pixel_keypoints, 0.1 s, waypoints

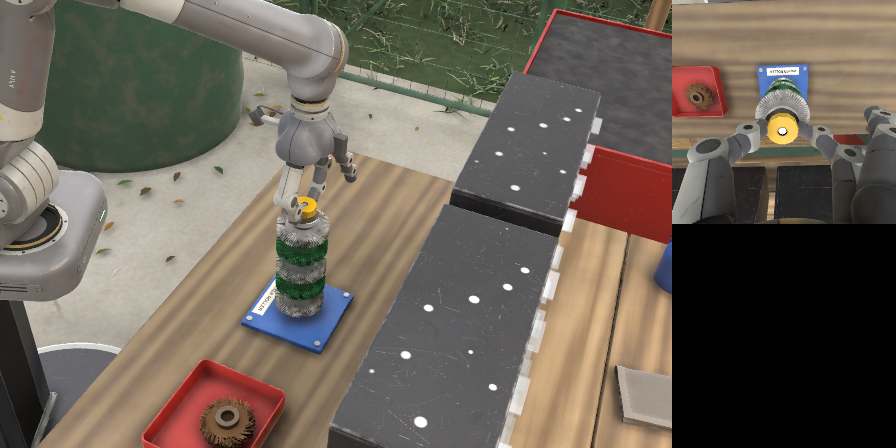R -52 -36 1216, -7 77 64, 47 -54 70, 34, tips 0 -32 175, 30 109 169, 0 25 177, -30 109 169. Camera 1012, 7 -77 -64

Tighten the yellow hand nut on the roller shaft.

R471376500458472507478460493t500525491i500492505m500463483r500492505
